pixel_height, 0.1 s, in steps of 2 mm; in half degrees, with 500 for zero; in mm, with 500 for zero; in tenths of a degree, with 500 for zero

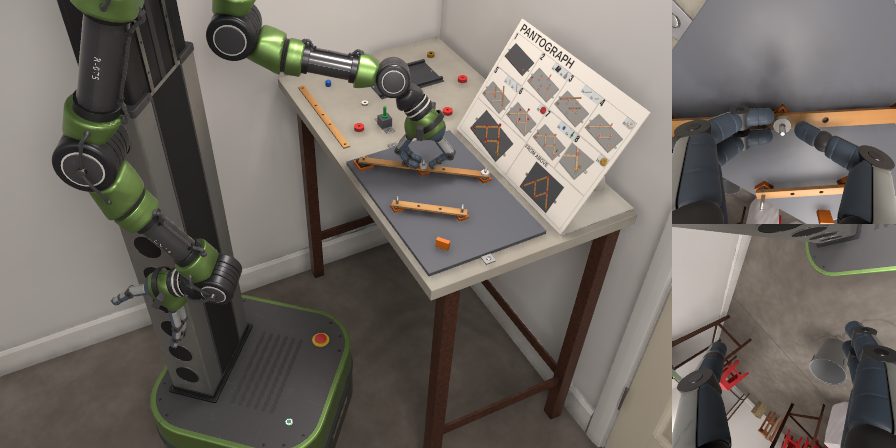R -436 1151 947, -53 85 4, 80 52 -30, 126, tips 0 -75 146, 12 74 147, -12 74 147. L 162 1042 1287, 3 100 -1, 93 -4 -37, 20, tips 0 19 129, 12 -18 131, -12 -18 130. Base. Camera 1869, -3 69 73, 100 4 0

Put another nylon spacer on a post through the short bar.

R147318359500500500500 L423160421500500500499t500500500i500500500m500500500 B500500500
